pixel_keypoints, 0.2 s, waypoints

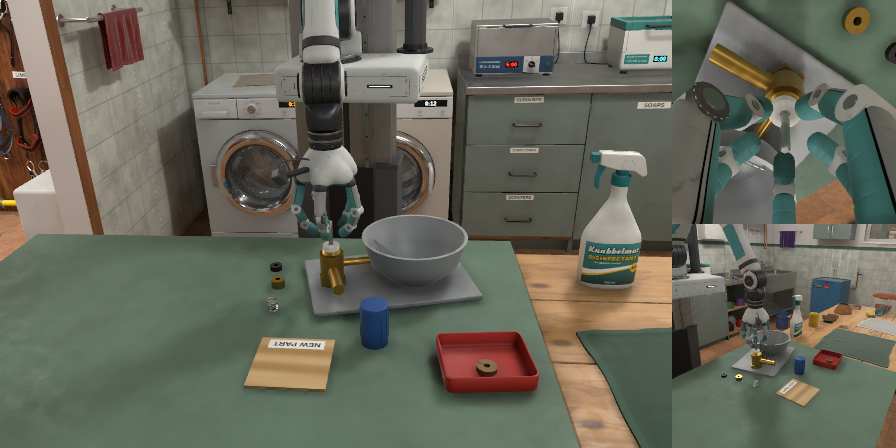R -11 4 1057, 4 91 41, 25 -40 88, 39, tips 0 -27 146, 26 -9 146, 16 22 146, -16 23 146, -26 -8 146. Base. Camera 568, -4 -91 -41

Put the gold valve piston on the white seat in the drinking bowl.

R487375486485484485494463490t500500500i500500500m500501500r500500500l500500500
